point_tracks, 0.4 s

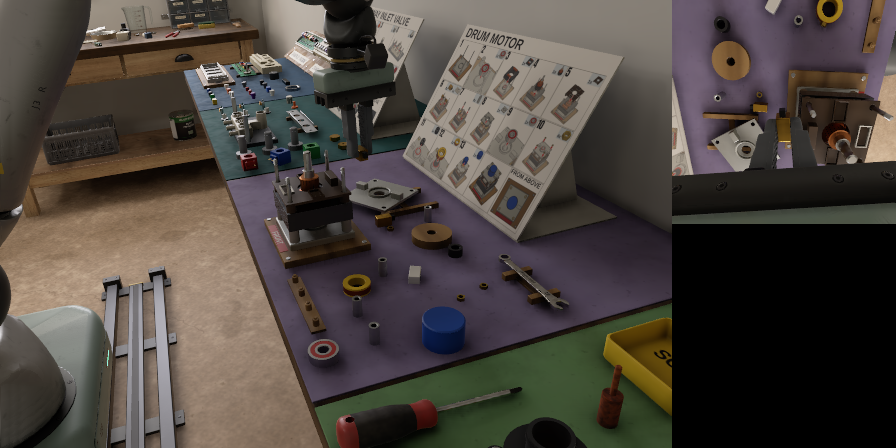R 36 -117 843, 9 90 42, -90 26 -35, 13. Camera 442, -7 -89 -46
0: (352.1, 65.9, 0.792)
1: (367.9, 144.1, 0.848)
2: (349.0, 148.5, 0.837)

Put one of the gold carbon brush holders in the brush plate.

0: (298.0, 60.6, 0.827)
1: (312.8, 137.1, 0.879)
2: (300.5, 139.3, 0.874)
